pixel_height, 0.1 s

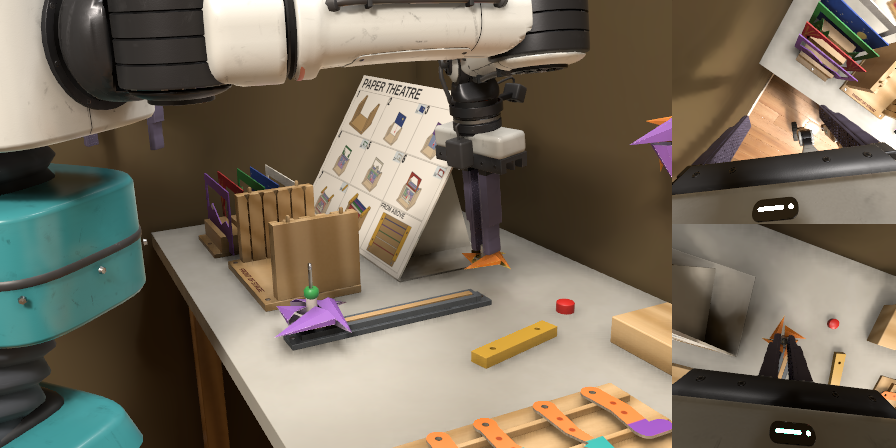R 196 339 974, 9 99 6, 53 0 -85, 13. L -364 212 1202, 0 100 0, 91 0 -42, 128. Base. Camera 416, -1 30 95, 100 4 0

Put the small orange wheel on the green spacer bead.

R455236095499515500496 L122139204 B500500500
